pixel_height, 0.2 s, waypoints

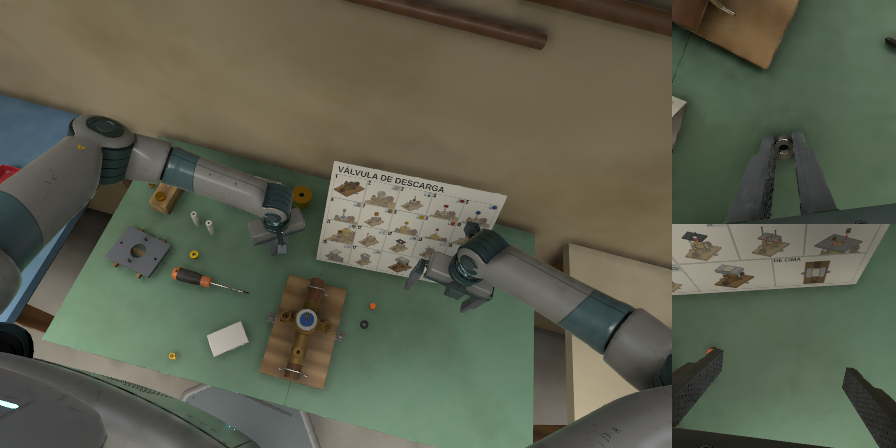R 327 888 268, 0 100 0, 93 0 -37, 128. L -58 1021 426, 0 100 0, -93 0 -37, 19. Base. Camera 1037, 9 89 45, 100 -10 0

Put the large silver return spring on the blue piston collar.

R435294149500500500500 L278246042500500500482 B500500500
